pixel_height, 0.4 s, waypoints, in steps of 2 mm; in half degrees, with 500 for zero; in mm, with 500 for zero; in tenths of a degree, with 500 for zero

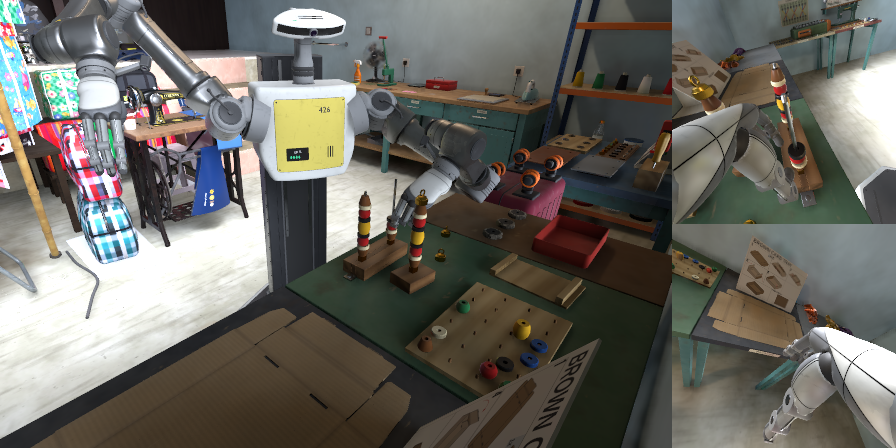R -411 227 731, 0 100 0, 34 0 -94, 104, tips 9 -10 133, 25 112 135, 7 113 135, -11 113 131. L 159 412 843, -30 93 22, 58 0 81, 22, tips 15 -24 122, 17 -77 123, 7 -47 80, -11 -43 71. Base. Camera 1305, 1 44 90, 100 -1 0

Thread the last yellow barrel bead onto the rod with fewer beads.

R120157539t500500500 L464216461500483500500t500499500i500500500m500500499r500500500 B500500500
